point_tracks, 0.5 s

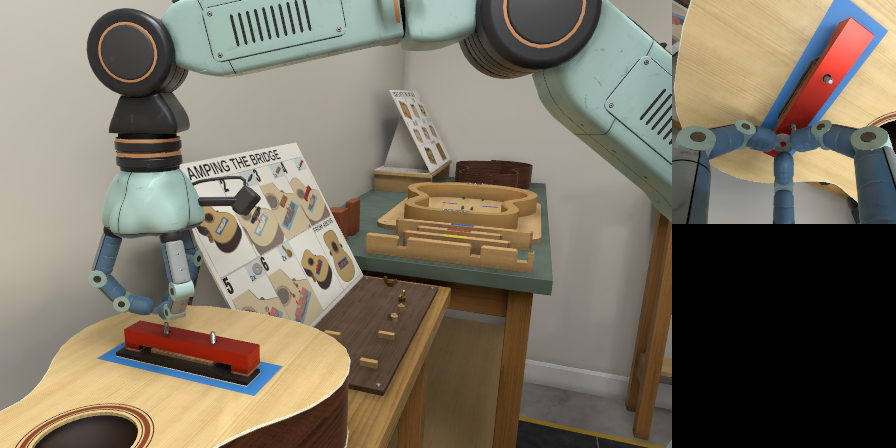R -179 91 541, -1 97 24, -35 22 -91, 14, tips 0 -16 132, 13 7 132, -13 7 132. Base. Camera 354, 2 -97 -24
0: (151.7, 196.5, 0.512)
1: (170.8, 305.8, 0.556)
2: (149.2, 318.2, 0.525)
3: (0.000, -0.016, 0.132)
4: (0.013, 0.007, 0.132)
5: (-0.013, 0.007, 0.132)
base: (0.000, 0.000, 0.000)

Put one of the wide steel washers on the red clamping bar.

0: (151.9, 200.9, 0.507)
1: (166.2, 313.7, 0.544)
2: (153.3, 321.2, 0.526)
3: (0.000, -0.013, 0.131)
4: (0.009, 0.005, 0.130)
5: (-0.009, 0.005, 0.129)
